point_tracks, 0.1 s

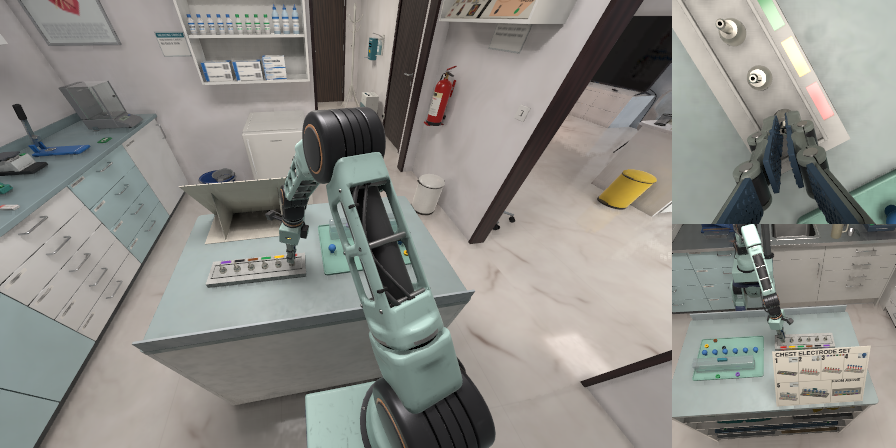R -164 121 823, -16 72 68, 13 -67 73, 7. Base. Camera 1572, 0 -73 -68
0: (291.4, 233.6, 0.742)
1: (289.3, 258.7, 0.814)
2: (291.3, 253.1, 0.833)
base: (0.000, 0.000, 0.000)

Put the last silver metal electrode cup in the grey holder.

0: (291.0, 233.8, 0.741)
1: (288.8, 260.5, 0.808)
2: (291.8, 251.9, 0.838)
